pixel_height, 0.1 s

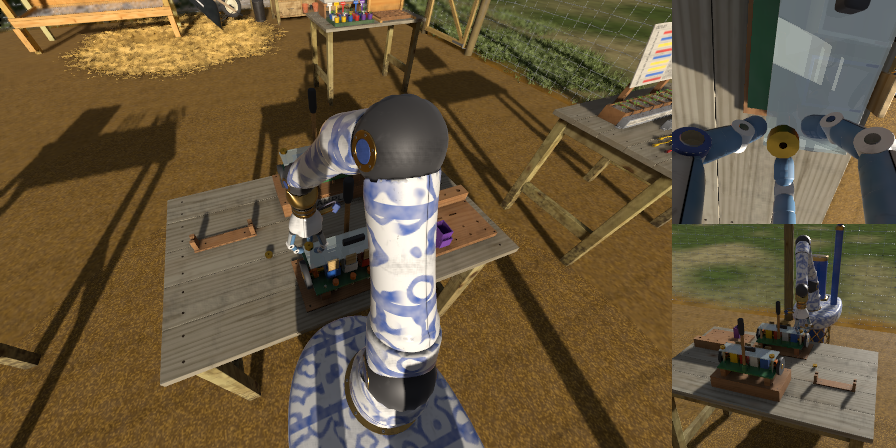R -78 623 438, 0 100 0, 0 0 -100, 34, tips 0 -25 146, 22 12 146, -22 13 146. Base. Camera 784, 0 77 64, 100 0 0

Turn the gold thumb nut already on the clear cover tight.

R308245161500447500495t500504500i497499500m503499500 B500500500
